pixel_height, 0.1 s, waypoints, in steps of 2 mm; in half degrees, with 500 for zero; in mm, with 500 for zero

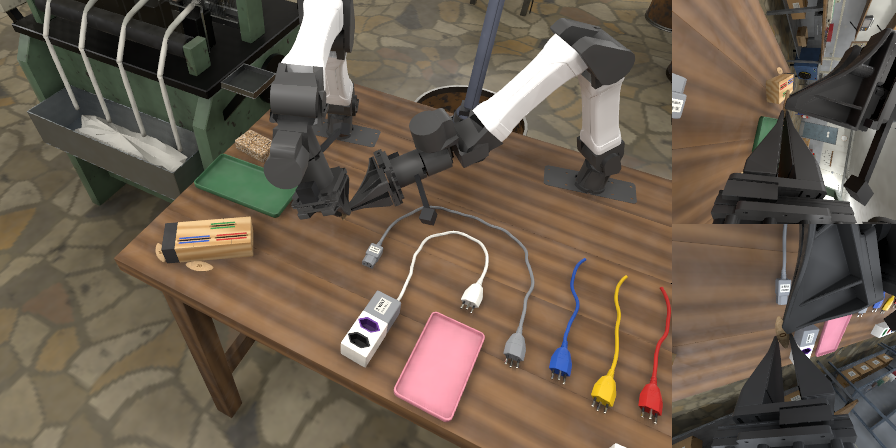R 15 659 610, 36 90 -23, 90 -40 -18, 15. L 35 664 623, -92 35 -20, -38 -91 14, 3. Camera 1647, 0 75 66, 100 0 0

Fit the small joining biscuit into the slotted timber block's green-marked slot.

R342209493499500501510 L353205491500500501497
